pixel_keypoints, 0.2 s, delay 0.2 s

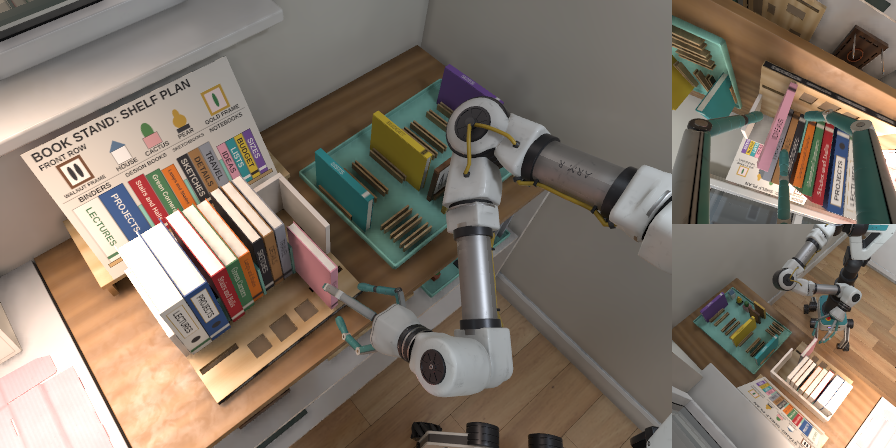R 15 142 931, -50 -19 84, -81 45 -38, 72, tips 0 -43 199, 36 21 200, -37 21 200. Base. Camera 1007, 0 -52 -85

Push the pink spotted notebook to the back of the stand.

R546661547532618548490636537t500500500i501500500m500500500 B500500500
